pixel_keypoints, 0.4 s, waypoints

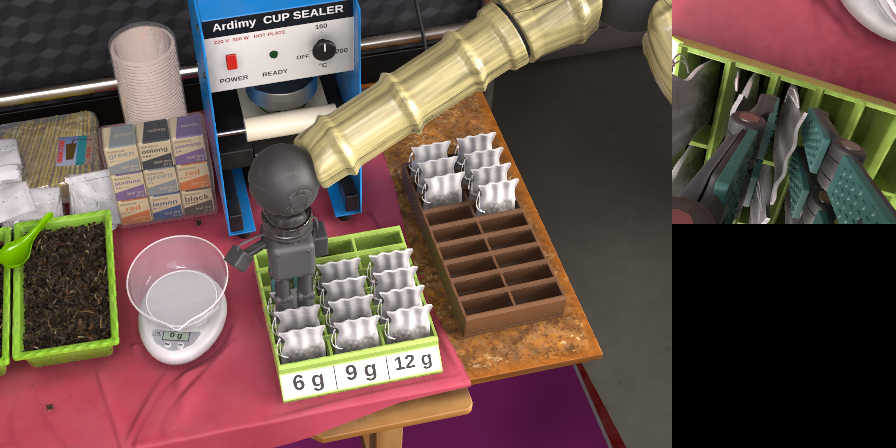R -59 100 1519, 1 66 75, -22 -73 65, 20. Base. Camera 1274, -2 -67 -74

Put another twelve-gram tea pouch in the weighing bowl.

R453494483459600484454566485 B500500500
